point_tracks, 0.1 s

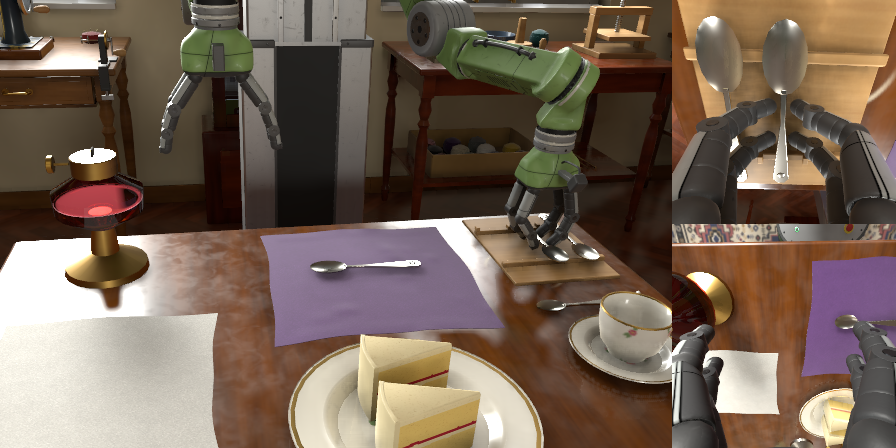R -158 -119 898, -3 90 43, 98 -6 20, 126, tips 18 -74 147, 18 74 147, -18 74 147, -18 -74 147. L 326 18 1057, -3 90 43, -98 6 -19, 12, tips 18 13 147, 18 -15 147, -18 -16 147, -18 13 147. Base. Camera 1247, 3 -90 -43
0: (216.0, 48.3, 0.846)
1: (165.4, 138.6, 0.883)
2: (273.0, 135.2, 0.912)
3: (0.018, -0.074, 0.147)
4: (0.018, 0.074, 0.147)
5: (-0.018, 0.074, 0.147)
6: (-0.018, -0.074, 0.147)
10: (548.7, 164.7, 1.006)
11: (526.8, 234.8, 1.054)
12: (545.0, 233.6, 1.060)
13: (0.018, 0.013, 0.147)
14: (0.018, -0.015, 0.147)
15: (-0.018, -0.016, 0.147)
16: (-0.018, 0.013, 0.147)
base: (0.000, 0.000, 0.000)

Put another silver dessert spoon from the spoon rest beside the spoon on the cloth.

0: (216.1, 48.3, 0.846)
1: (165.5, 138.7, 0.883)
2: (273.1, 135.3, 0.912)
10: (548.6, 163.7, 1.005)
11: (530.1, 233.7, 1.055)
12: (541.4, 232.9, 1.059)
13: (0.018, 0.009, 0.146)
14: (0.018, -0.010, 0.145)
15: (-0.018, -0.013, 0.146)
16: (-0.018, 0.010, 0.145)
